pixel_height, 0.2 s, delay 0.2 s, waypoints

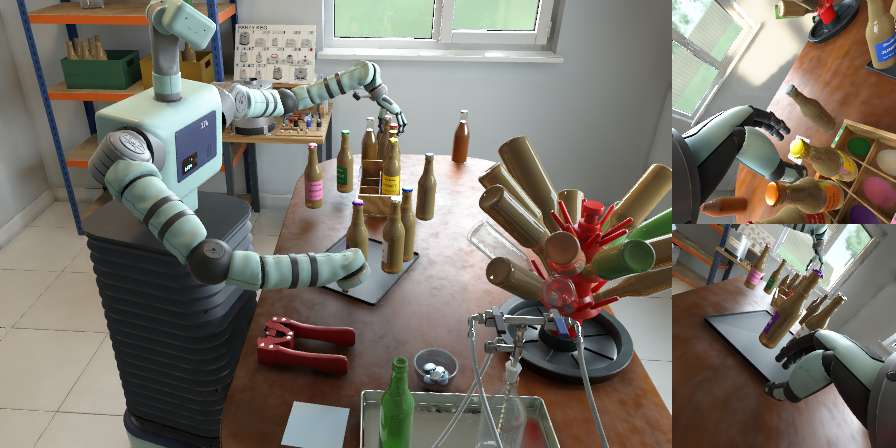R 31 802 1126, -11 95 29, 35 -24 90, 30, tips 12 18 104, 20 61 105, 5 61 106. L 180 636 1759, 0 100 0, -90 0 43, 47, tips 12 -9 105, 21 -69 105, 6 -69 105. Base. Camera 899, 0 49 87, 100 0 0

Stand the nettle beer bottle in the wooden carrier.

R348283097500500500499t500501500i500499500m500499500 L368119286499475501501t500500500i500501500m500500500 B500501500
